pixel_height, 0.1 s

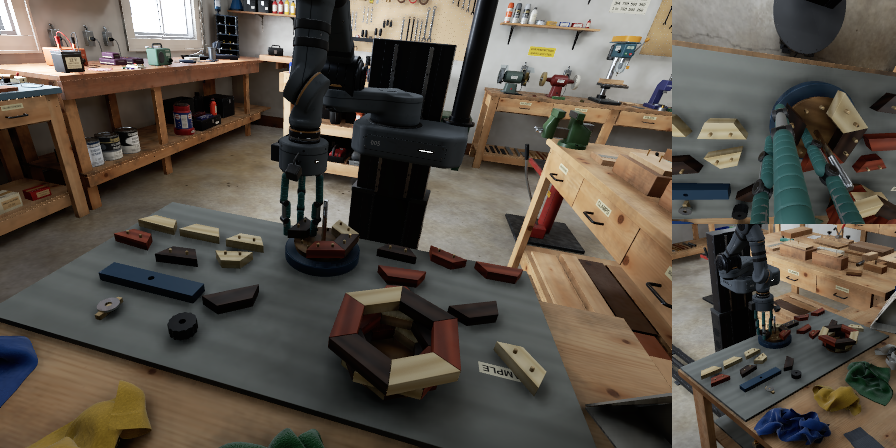R -52 387 712, -1 100 -1, 82 1 58, 51. Base. Camera 459, 4 47 88, 100 -8 0

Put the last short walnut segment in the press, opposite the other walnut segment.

R299228063500500500491
